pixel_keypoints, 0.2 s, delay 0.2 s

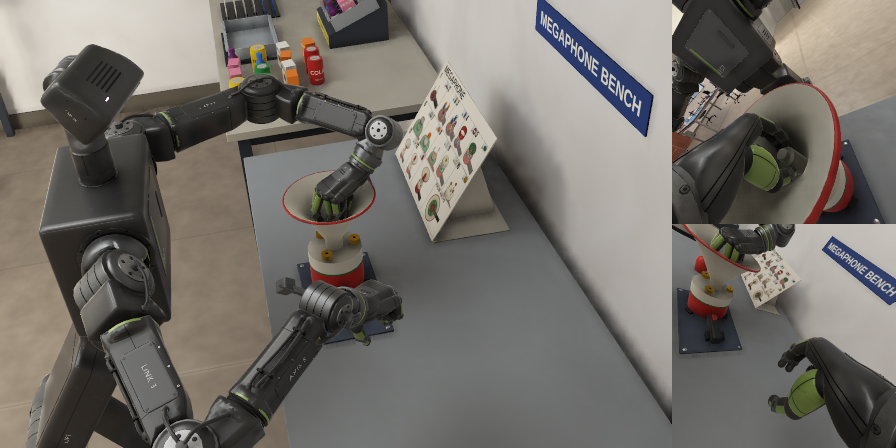R 68 180 1372, 20 67 71, 54 -68 49, 44, tips 15 17 124, 24 76 125, 7 77 125, -10 40 66, -21 39 59. L -9 -9 1684, -4 84 54, 90 -21 39, 25, tips 15 -25 124, 24 -65 125, 6 -65 125, -10 -42 56, -22 -41 51. Base. Camera 1163, -8 -80 -59

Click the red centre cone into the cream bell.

R526588500527672499548628501t500500500m500500500r500500500l500500499 L497417499501487498488492501t501492499i499505499m500505499r500501501l501501501 B500500500
